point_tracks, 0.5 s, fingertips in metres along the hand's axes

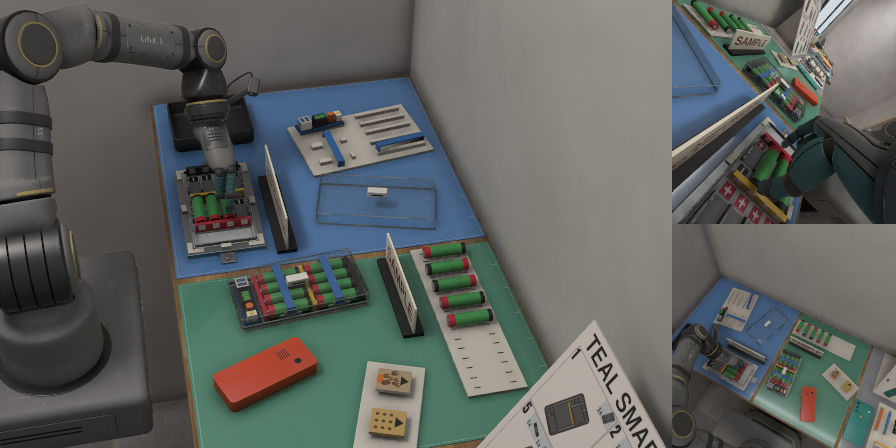R -167 -44 1565, -1 75 66, 21 64 -74, 34, tips 13 7 105, 13 71 106, 5 37 62. Base. Camera 1043, 1 -75 -66
0: (219.6, 128.9, 1.487)
1: (222.4, 182.6, 1.585)
2: (227.1, 204.8, 1.546)
3 thumb: (0.013, 0.007, 0.105)
4 index: (0.013, 0.071, 0.106)
5 middle: (0.005, 0.037, 0.062)
base: (0.000, 0.000, 0.000)

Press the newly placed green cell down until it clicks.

0: (219.6, 129.0, 1.487)
1: (222.8, 184.6, 1.582)
2: (226.7, 202.8, 1.549)
3 thumb: (0.013, 0.014, 0.104)
4 index: (0.013, 0.061, 0.105)
5 middle: (0.005, 0.037, 0.061)
